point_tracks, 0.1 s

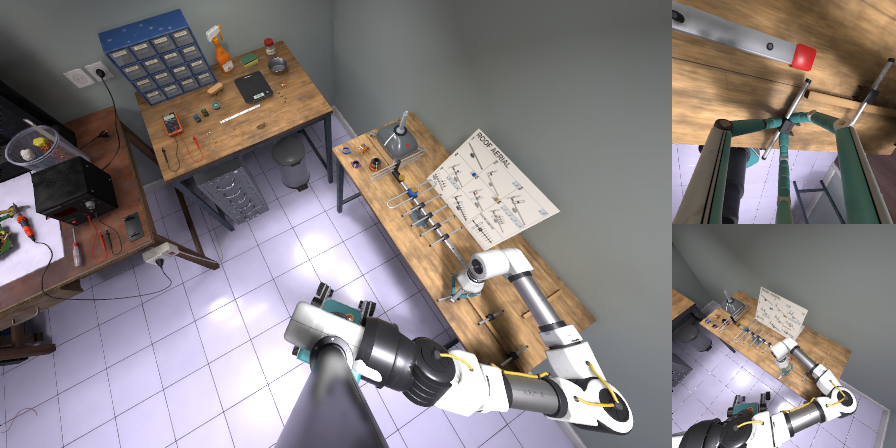R 477 287 965, 6 57 82, 22 79 -57, 16, tips 0 -10 197, 16 7 199, -14 8 199. Base. Camera 1035, -1 -36 -93
0: (465.3, 283.5, 0.866)
1: (451.6, 290.2, 0.975)
2: (456.1, 298.8, 0.954)
3: (0.000, -0.010, 0.197)
4: (0.016, 0.007, 0.199)
5: (-0.014, 0.008, 0.199)
base: (0.000, 0.000, 0.000)

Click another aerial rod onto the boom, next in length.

0: (475.3, 286.1, 0.829)
1: (458.3, 289.3, 0.942)
2: (463.6, 299.0, 0.924)
3: (0.000, 0.008, 0.190)
4: (-0.017, -0.008, 0.184)
5: (0.019, -0.007, 0.183)
